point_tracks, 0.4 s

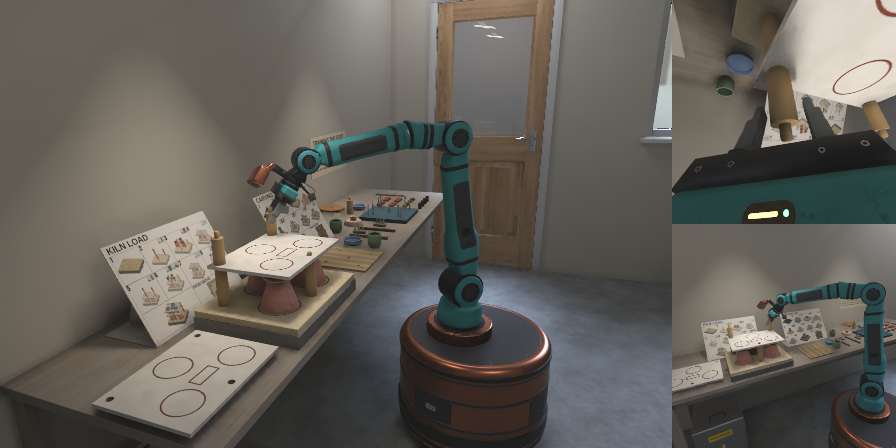R -219 -21 1577, -53 84 4, 33 25 -91, 51. Base. Camera 648, -3 -96 -27
0: (288.0, 185.9, 1.572)
1: (266.8, 214.1, 1.610)
2: (271.0, 219.2, 1.545)
base: (0.000, 0.000, 0.000)

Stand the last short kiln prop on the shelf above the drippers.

0: (287.9, 179.0, 1.566)
1: (266.5, 207.4, 1.603)
2: (270.8, 212.2, 1.539)
